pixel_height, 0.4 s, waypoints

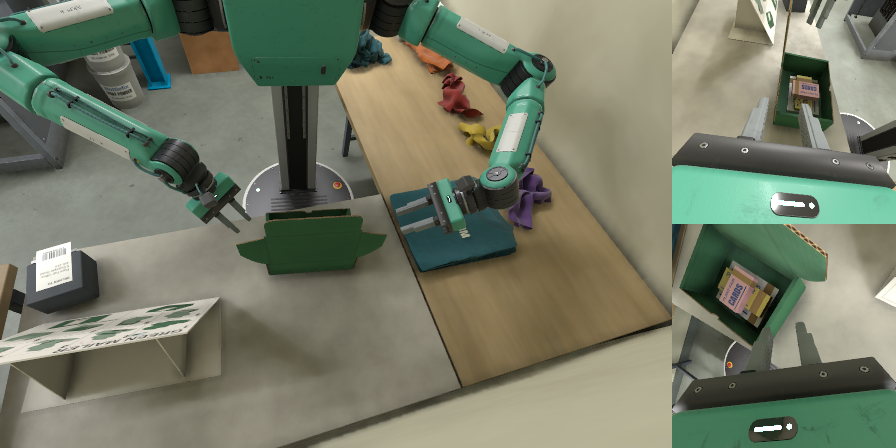R -184 698 414, 49 86 -15, -62 23 -75, 29. L 205 616 388, -86 50 -12, -13 1 99, 38. Base. Camera 863, 7 85 51, 100 -8 0

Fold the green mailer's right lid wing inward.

R219232187479458473500 L403220247500500500500 B500500500
